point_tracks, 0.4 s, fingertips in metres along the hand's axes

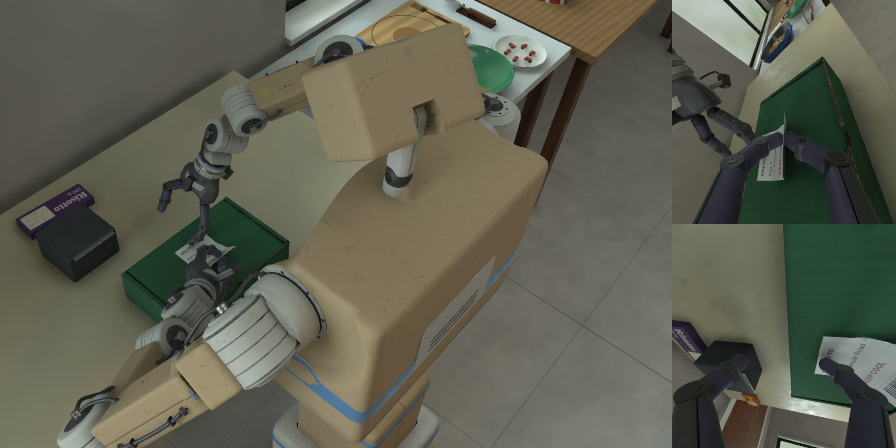R -325 -2 1577, -49 71 51, 67 68 -29, 83, tips 0 -51 146, 0 49 146. L -230 67 1513, 9 -38 92, 54 80 27, 0, tips 0 7 145, 0 -7 146. Base. Camera 1310, 7 -66 -75
0: (200.5, 179.2, 1.517)
1: (161.7, 205.4, 1.593)
2: (192.2, 239.3, 1.562)
3 thumb: (0.000, -0.051, 0.146)
4 index: (0.000, 0.049, 0.146)
10: (203.4, 284.1, 1.403)
11: (221.2, 260.7, 1.516)
12: (215.3, 252.8, 1.511)
13 thumb: (0.000, 0.007, 0.145)
14 index: (0.000, -0.007, 0.146)
base: (0.000, 0.000, 0.000)

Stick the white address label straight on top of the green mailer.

0: (201.4, 182.7, 1.523)
1: (161.9, 207.0, 1.599)
2: (193.3, 242.4, 1.570)
4 index: (0.000, 0.052, 0.149)
10: (195.3, 273.6, 1.401)
11: (224.0, 263.2, 1.516)
12: (212.2, 250.9, 1.515)
13 thumb: (0.000, 0.017, 0.146)
14 index: (0.000, -0.014, 0.146)
